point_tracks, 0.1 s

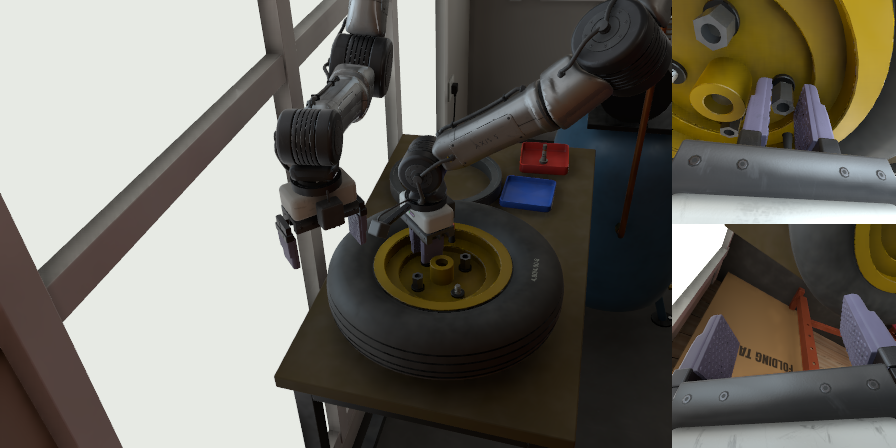R -16 27 939, 10 80 59, 90 -32 29, 94. L 159 44 1144, 10 80 59, -40 -51 76, 24. Camera 837, -10 -80 -59
0: (314.2, 171.2, 0.868)
1: (287.6, 255.4, 0.922)
2: (359.0, 229.1, 0.956)
10: (424.6, 191.0, 1.073)
11: (419.5, 241.2, 1.161)
12: (432.2, 254.6, 1.128)

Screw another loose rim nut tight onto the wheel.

0: (314.3, 171.4, 0.868)
1: (287.6, 255.5, 0.922)
2: (358.9, 229.1, 0.956)
10: (425.3, 190.6, 1.074)
11: (415.4, 243.7, 1.156)
12: (437.5, 251.0, 1.134)
